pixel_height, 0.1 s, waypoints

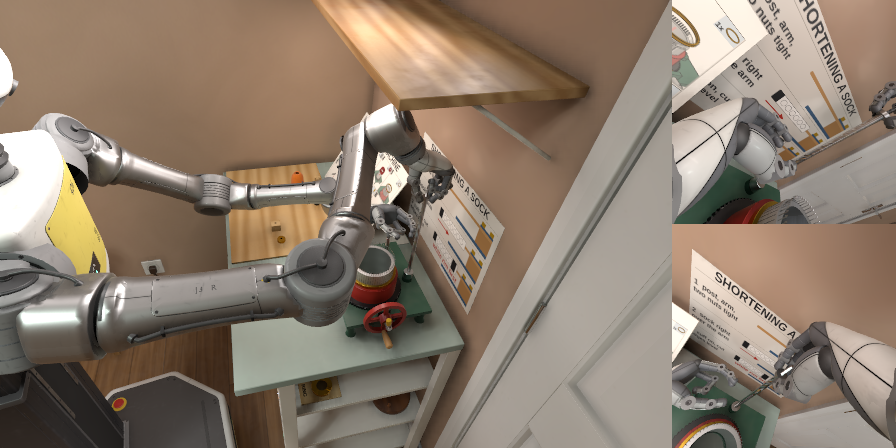R 229 548 732, 6 100 2, 96 -6 27, 11, tips 16 37 134, 26 64 135, 6 63 134, -11 43 66. L 207 709 782, 43 0 -90, -90 -5 -43, 30, tips 15 -28 134, 26 -74 136, 7 -74 135, -11 -43 71. Base. Camera 898, 3 66 75, 100 -4 0

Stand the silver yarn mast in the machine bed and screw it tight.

R425195350498574498489t501518494i498492497m500496498r500501496 L403232188500500500500t500500500i500500500m500499501r500500500 B500500500
